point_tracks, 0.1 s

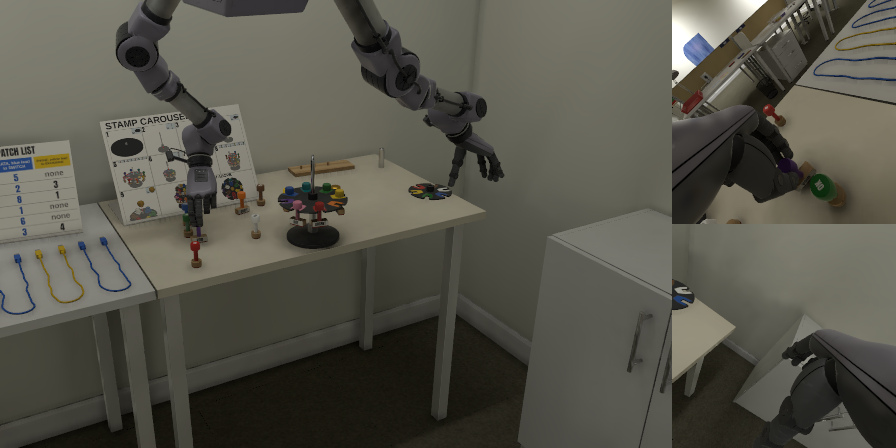R 342 -116 1788, -1 91 41, 87 -19 46, 96, tips 15 -12 123, 26 105 124, 5 106 125, -16 106 122, -40 102 103. L -367 -11 1845, -1 91 41, -14 -40 90, 17, tips 15 -30 124, 22 -61 125, 5 -63 125, -11 -40 62, -27 -38 56. Base. Camera 1608, 1 -91 -41
0: (473.1, 132.0, 1.739)
1: (450.9, 181.2, 1.761)
2: (486.4, 173.8, 1.814)
3: (0.015, -0.012, 0.123)
4: (0.026, 0.105, 0.124)
5: (0.005, 0.106, 0.125)
6: (-0.016, 0.106, 0.122)
7: (-0.040, 0.102, 0.103)
10: (192.7, 176.0, 1.797)
11: (196.1, 216.0, 1.862)
12: (195.6, 221.6, 1.828)
13: (0.015, -0.030, 0.124)
14: (0.022, -0.061, 0.125)
15: (0.005, -0.063, 0.125)
16: (-0.011, -0.040, 0.062)
17: (-0.027, -0.038, 0.056)
base: (0.000, 0.000, 0.000)

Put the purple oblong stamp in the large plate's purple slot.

10: (192.7, 175.6, 1.796)
11: (196.0, 216.8, 1.855)
12: (195.6, 220.2, 1.835)
13: (0.016, -0.037, 0.123)
14: (0.022, -0.058, 0.124)
15: (0.005, -0.058, 0.123)
16: (-0.011, -0.040, 0.059)
17: (-0.027, -0.038, 0.055)
